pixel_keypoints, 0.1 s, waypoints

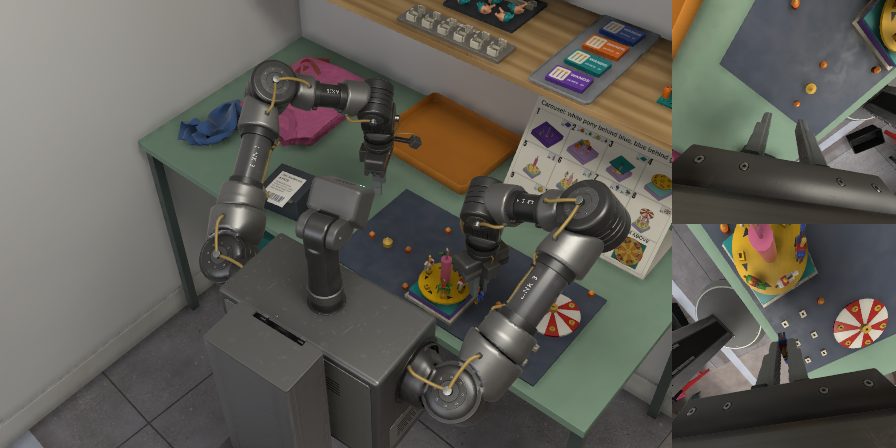R 306 140 1827, 5 71 71, 87 -38 32, 11. L 107 -97 2066, 5 70 71, -26 70 -67, 34. Base. Camera 1566, -5 -70 -71

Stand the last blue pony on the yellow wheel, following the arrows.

R630516504621576505631571503 L542383500540450500545428500 B500500500
